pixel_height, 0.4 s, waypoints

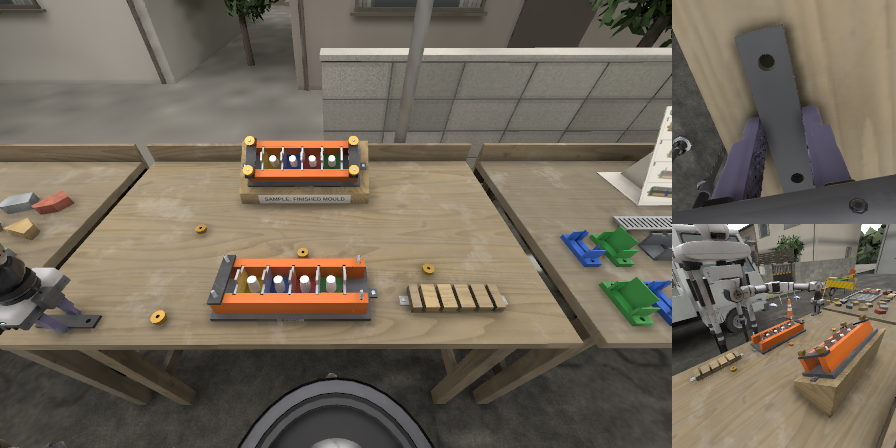R -598 564 262, 1 100 -1, 1 1 100, 28. Base. Head 0 45. Camera 576, 0 71 71, 100 0 0

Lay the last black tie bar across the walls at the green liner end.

R063314036499504500489 B500500500
